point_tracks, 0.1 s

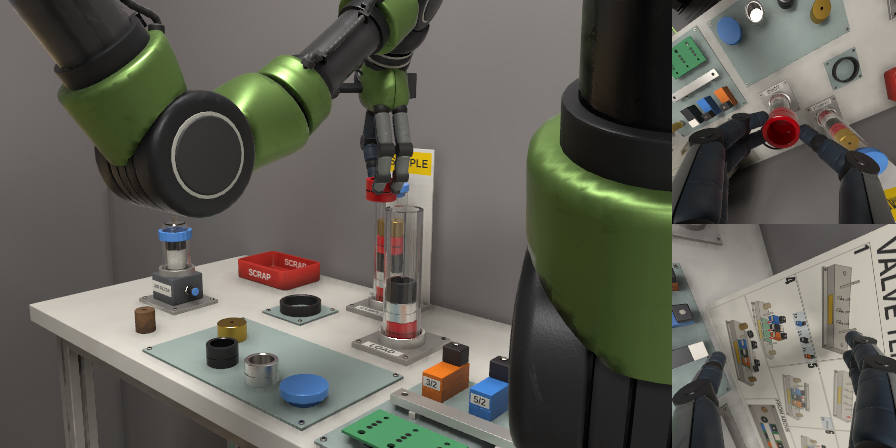R 283 30 666, 34 55 77, 63 -74 25, 126, tips 0 -75 146, 12 74 147, -12 74 147. L 57 -58 841, -1 98 20, -25 -20 95, 30, tips 0 23 144, 12 -24 146, -12 -25 146. Camera 335, 0 -98 -20
0: (612.9, 181.4, 0.574)
1: (575.7, 307.7, 0.648)
2: (651.0, 199.7, 0.685)
3: (0.000, -0.075, 0.146)
4: (0.012, 0.074, 0.147)
5: (-0.012, 0.074, 0.147)
10: (382.2, 81.7, 0.817)
11: (373.8, 175.2, 0.865)
12: (386.3, 180.5, 0.817)
13: (0.000, 0.023, 0.144)
14: (0.012, -0.024, 0.146)
15: (-0.012, -0.025, 0.146)

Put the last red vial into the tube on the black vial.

0: (612.9, 181.4, 0.574)
1: (575.5, 307.6, 0.648)
2: (650.8, 199.6, 0.685)
10: (404.9, 83.3, 0.818)
11: (397.7, 177.4, 0.859)
12: (407.4, 181.1, 0.826)
13: (0.000, -0.002, 0.133)
14: (0.012, -0.003, 0.138)
15: (-0.012, -0.002, 0.138)
